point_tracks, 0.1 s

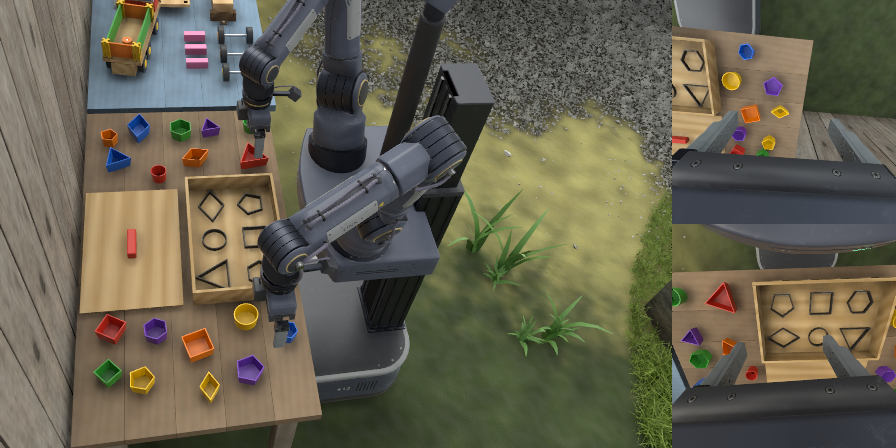R -199 -211 1605, -15 60 78, 24 79 -56, 93. L -116 170 1241, -14 60 79, 19 80 -57, 110. Base. Camera 1439, 14 -60 -79
0: (256.1, 100.4, 1.511)
1: (249.8, 120.9, 1.637)
2: (257.7, 153.9, 1.573)
10: (278.5, 279.1, 1.146)
11: (278.5, 343.7, 1.203)
12: (269.4, 283.4, 1.278)
base: (0.000, 0.000, 0.000)

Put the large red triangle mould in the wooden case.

0: (255.3, 100.5, 1.563)
1: (248.7, 120.5, 1.688)
2: (257.4, 152.3, 1.625)
10: (284.1, 307.8, 1.156)
11: (283.7, 370.8, 1.213)
12: (274.4, 309.6, 1.288)
